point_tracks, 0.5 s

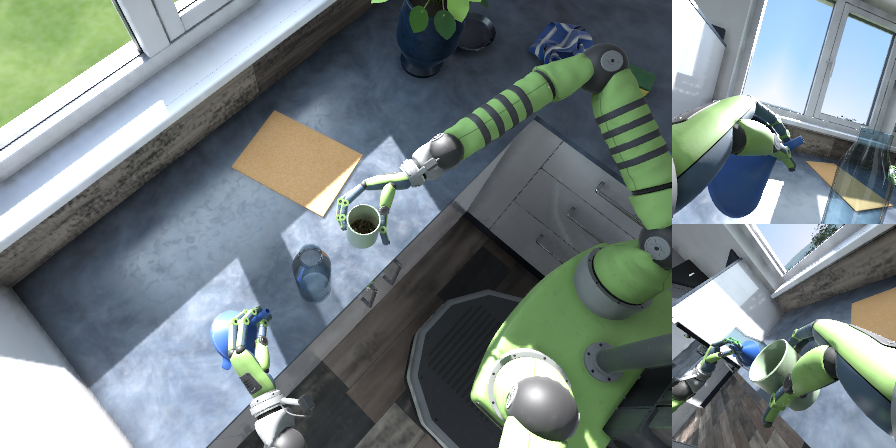R 64 16 1044, -33 94 -1, -94 -33 13, 81, tips 14 -9 144, 23 86 144, 6 89 144. L -149 188 957, 7 -69 72, 77 50 40, 10, tips 14 -29 146, 23 -55 144, 6 -54 144. Camera 1138, 1 -37 -93
0: (382.2, 179.0, 1.045)
1: (386.0, 238.1, 1.037)
2: (342.5, 222.9, 1.050)
3: (0.014, -0.009, 0.144)
4: (0.023, 0.086, 0.144)
5: (0.006, 0.089, 0.144)
10: (249.4, 370.9, 0.870)
11: (267.3, 319.6, 0.963)
12: (254.9, 313.4, 0.951)
13: (0.014, -0.029, 0.146)
14: (0.023, -0.055, 0.144)
15: (0.006, -0.054, 0.144)

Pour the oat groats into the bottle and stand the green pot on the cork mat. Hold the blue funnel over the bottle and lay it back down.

0: (383.6, 158.3, 0.987)
1: (374.8, 218.9, 0.980)
2: (338.4, 199.9, 0.996)
3: (0.015, -0.001, 0.146)
4: (0.022, 0.078, 0.143)
5: (0.006, 0.085, 0.143)
10: (259.9, 359.0, 0.822)
11: (264.2, 312.5, 0.926)
12: (258.0, 306.6, 0.915)
13: (0.016, -0.038, 0.147)
14: (0.021, -0.046, 0.140)
15: (0.005, -0.049, 0.142)
